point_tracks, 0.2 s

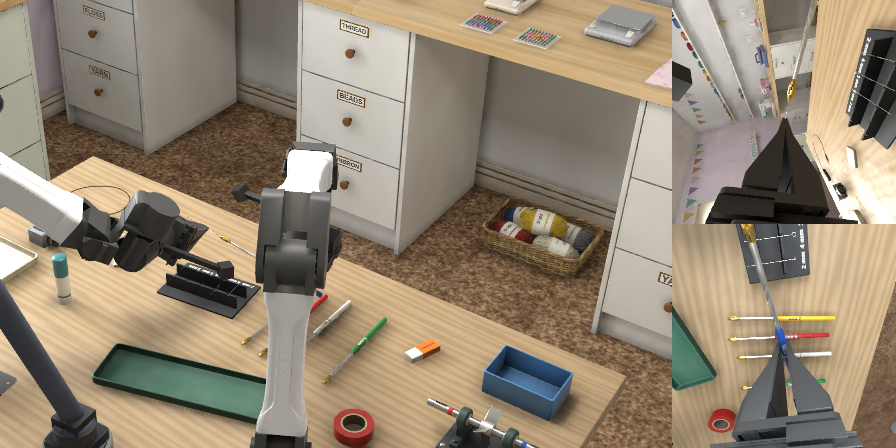R -93 72 1789, -9 74 67, 39 -59 71, 8. L -223 9 1797, 27 -31 91, -43 81 40, 0. Camera 1978, 3 -83 -56
0: (283.7, 212.9, 1.709)
1: (275.8, 271.5, 1.780)
2: (282.8, 261.2, 1.799)
10: (172.7, 252.3, 1.688)
11: (199.7, 232.9, 1.802)
12: (204.3, 223.3, 1.793)

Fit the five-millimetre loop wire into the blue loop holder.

0: (283.7, 212.9, 1.709)
1: (276.8, 270.0, 1.782)
2: (281.9, 262.6, 1.797)
10: (172.8, 252.2, 1.688)
11: (199.7, 232.9, 1.802)
12: (204.3, 223.3, 1.793)
